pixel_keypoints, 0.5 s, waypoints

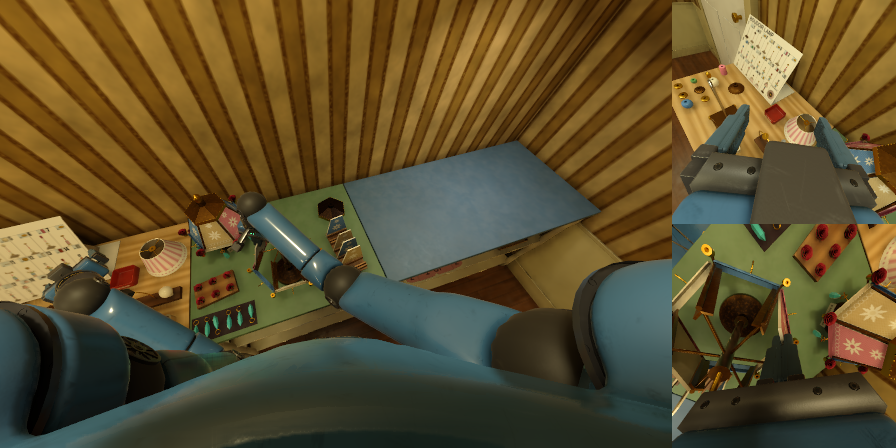R -271 60 783, -22 49 85, -96 -28 -8, 3. L -667 119 573, -79 -11 61, 47 -75 47, 94. Base. Camera 934, 0 -54 -84

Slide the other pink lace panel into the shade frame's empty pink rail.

R419499500427527501417522500 B500500500
